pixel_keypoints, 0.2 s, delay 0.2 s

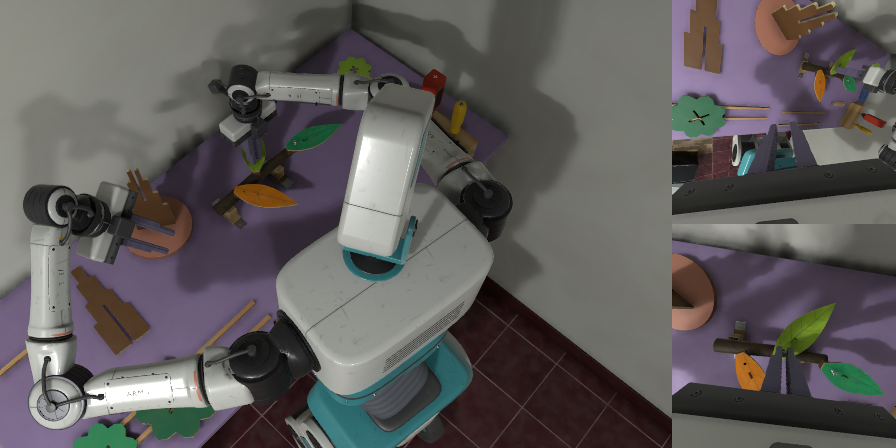R -195 -161 1599, -2 49 87, 68 -63 37, 8. L -323 30 1252, 44 23 87, 30 -95 10, 24. Base. Camera 1422, 2 -49 -87

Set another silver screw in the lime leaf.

R413355504415404505421397503 L281501500331506500324539500 B500500500
